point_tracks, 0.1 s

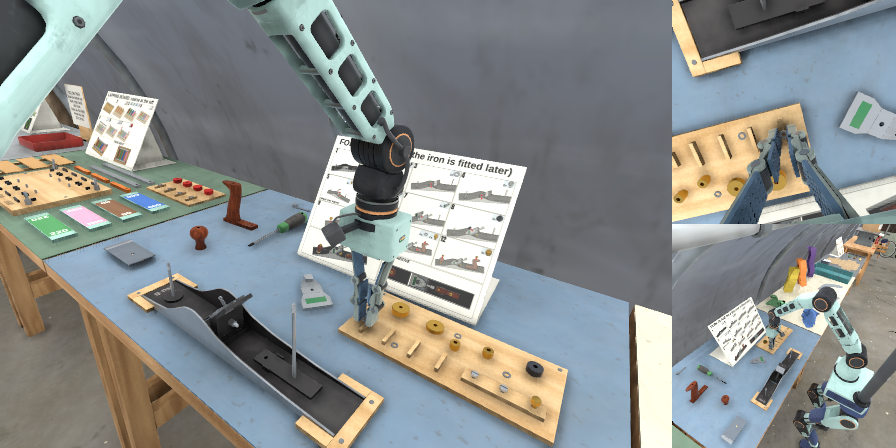R 52 147 615, -4 91 40, -80 -27 53, 11. Base. Camera 423, 4 -91 -41
0: (371.4, 247.1, 0.566)
1: (373.3, 313.4, 0.606)
2: (357.7, 306.1, 0.623)
base: (0.000, 0.000, 0.000)

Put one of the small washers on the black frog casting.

0: (359.0, 227.8, 0.556)
1: (362.1, 296.6, 0.595)
2: (347.9, 290.4, 0.611)
